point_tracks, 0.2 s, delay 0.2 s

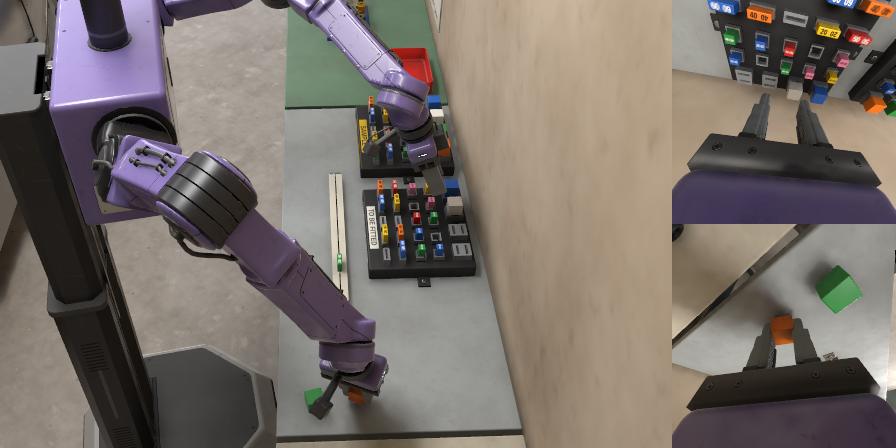R 38 272 1288, 11 52 85, -92 -26 28, 27. L 190 -83 1485, 36 66 66, -3 -70 72, 39. Base. Camera 1987, -1 -72 -70
0: (351.7, 361.2, 1.186)
1: (371.4, 393.0, 1.281)
2: (344.9, 383.8, 1.294)
10: (416.7, 132.3, 1.406)
11: (433.3, 169.1, 1.506)
12: (437.0, 189.4, 1.464)
base: (0.000, 0.000, 0.000)

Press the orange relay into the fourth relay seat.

0: (360.5, 331.2, 1.180)
1: (378.5, 366.4, 1.274)
2: (358.6, 357.2, 1.287)
10: (367.3, 158.8, 1.379)
11: (383.4, 195.4, 1.480)
12: (385.7, 216.9, 1.438)
